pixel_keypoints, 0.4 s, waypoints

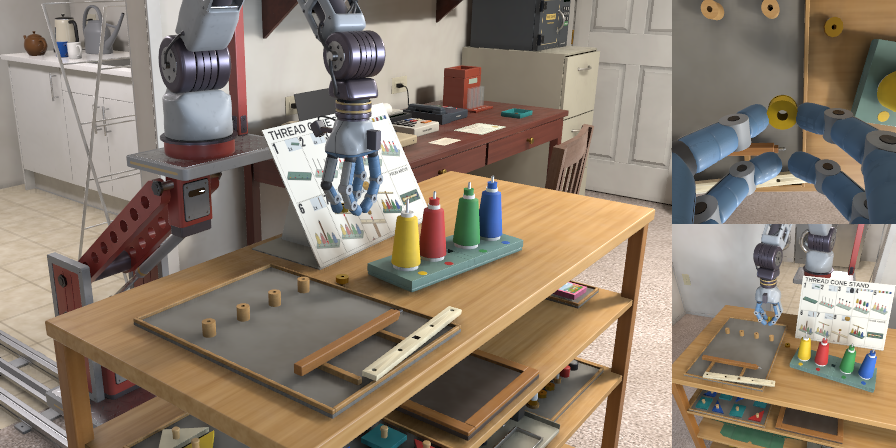R 28 -33 1274, -1 95 31, 64 -24 73, 16, tips 18 -16 146, 18 15 146, -18 10 144, -18 -10 144. Base. Camera 564, 0 -95 -32

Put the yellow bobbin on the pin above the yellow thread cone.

R580339557574439561580436551t500505498i500494498m500500500r500500500 B500500500
